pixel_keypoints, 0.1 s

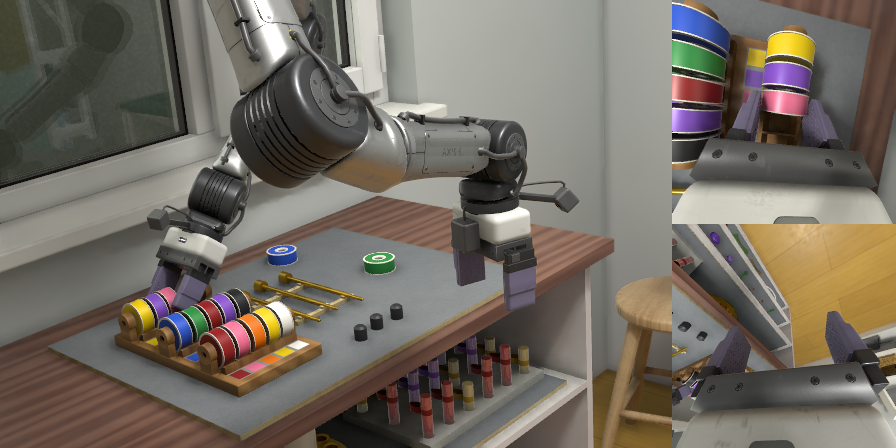R 196 76 1252, 10 95 31, 44 24 -87, 94. L -250 114 1547, -37 91 -18, -71 -16 69, 53. Camera 628, -10 -95 -31

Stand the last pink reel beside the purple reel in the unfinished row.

L368503500320600503354618497
